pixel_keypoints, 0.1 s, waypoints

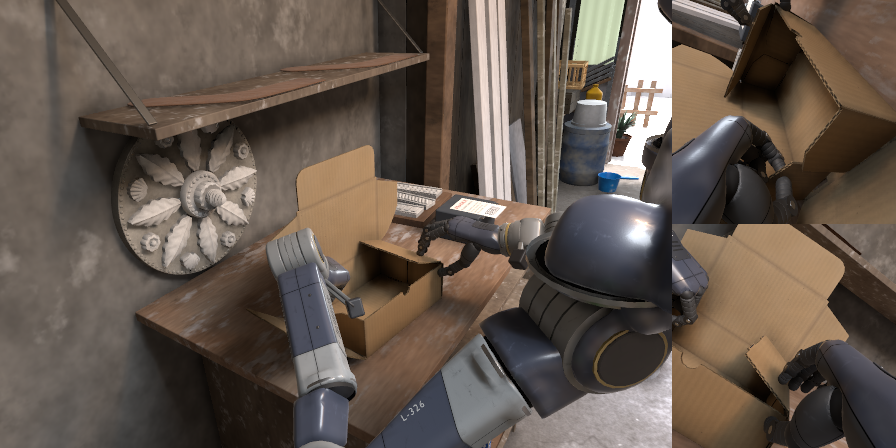R 191 73 932, -50 63 60, -66 -72 20, 39, tips 16 25 125, 20 79 125, 4 79 125, -12 84 122, -27 86 109. L -28 152 878, -26 70 66, -61 42 -68, 0, tips 17 -38 105, 19 -52 107, 6 -45 63, -10 -43 56, -22 -42 51. Base. Camera 559, -6 -90 -42

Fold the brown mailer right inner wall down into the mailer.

R636497502604568504587543501t500500499i501489499m500489499r500482500l500483500 L500563504480631503487622503t505484490i503516489m500500500r500500500l501500500 B500500499
